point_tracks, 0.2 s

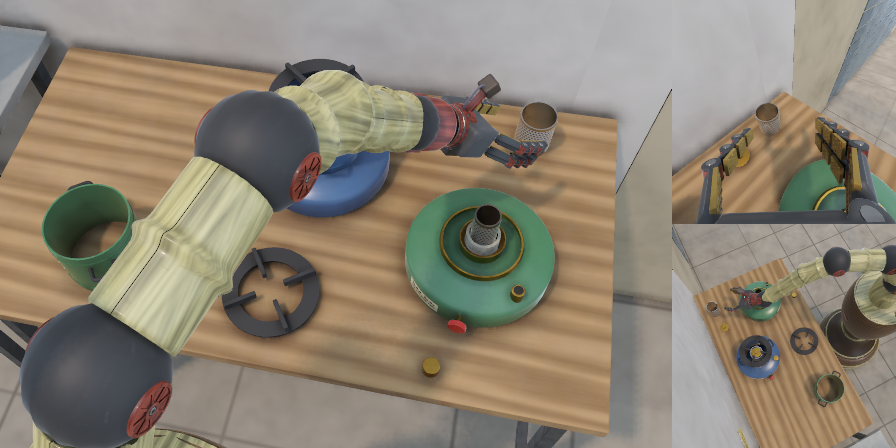R 296 -157 1204, 69 -6 72, 53 72 -45, 98. Camera 1151, -5 -50 -86
0: (471.9, 126.4, 1.118)
1: (489.7, 106.6, 1.230)
2: (534.7, 153.1, 1.177)

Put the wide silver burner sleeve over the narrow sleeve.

0: (484.5, 114.8, 1.156)
1: (501.0, 94.3, 1.267)
2: (546.0, 138.4, 1.214)
